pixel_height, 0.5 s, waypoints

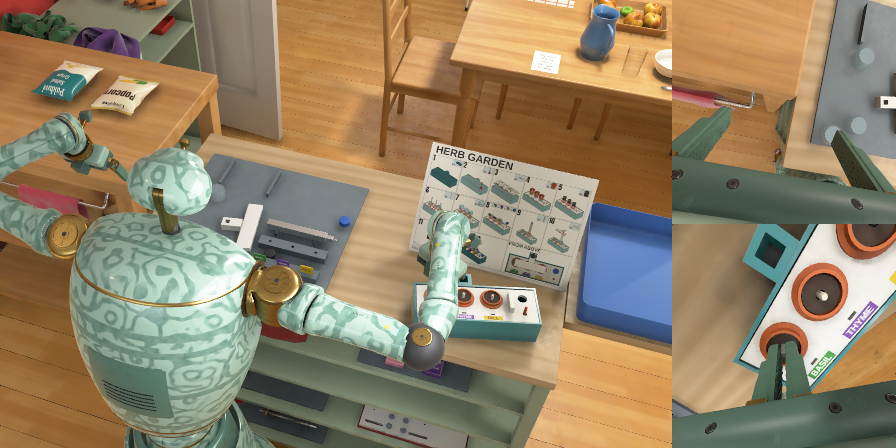R 265 1293 1047, -1 100 -1, 67 0 -75, 6. L -567 1164 1315, 14 90 41, 95 -1 -31, 110. Base. Camera 1391, 1 72 70, 100 -2 0

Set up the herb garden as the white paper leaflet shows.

R435289095500500500540 L103170227 B500500500
